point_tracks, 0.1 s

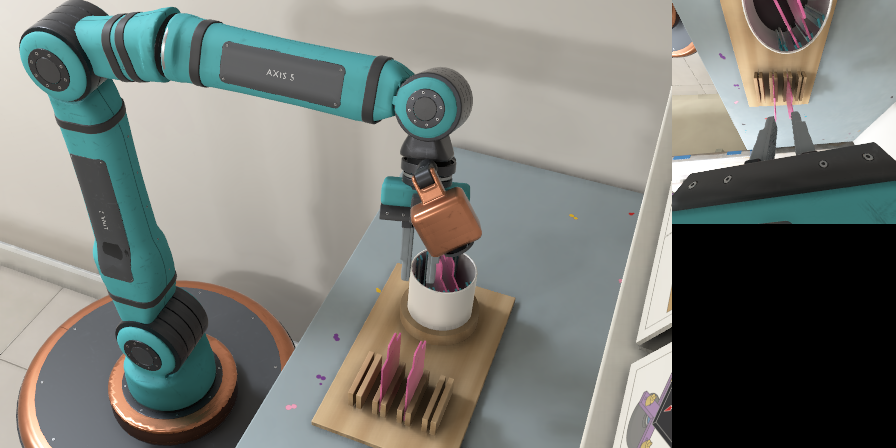R 109 63 1117, -6 95 30, 99 10 -13, 22. Camera 1869, 0 -74 -67
0: (425.7, 182.8, 1.081)
1: (402.0, 268.8, 1.120)
2: (433.3, 272.1, 1.114)

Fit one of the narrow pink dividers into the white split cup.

0: (413.9, 222.8, 1.060)
1: (382.4, 305.1, 1.104)
2: (412.9, 313.5, 1.093)
